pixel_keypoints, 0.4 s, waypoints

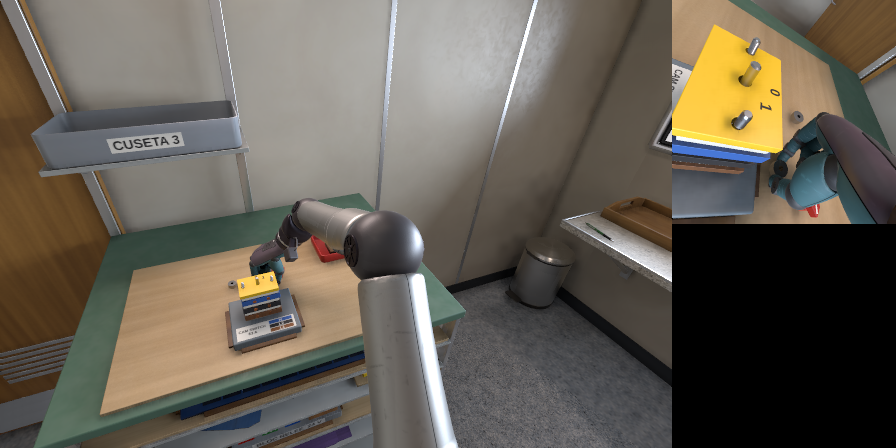R -176 157 847, 0 84 55, -100 -3 4, 6, tips 15 31 124, 16 61 125, 7 44 68, -10 40 60, -21 40 55. Base. Camera 625, 0 -84 -55

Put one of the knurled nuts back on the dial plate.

R423506455433566456426563461t501513496i502488496m500500496r500501497l500501498 B500500500
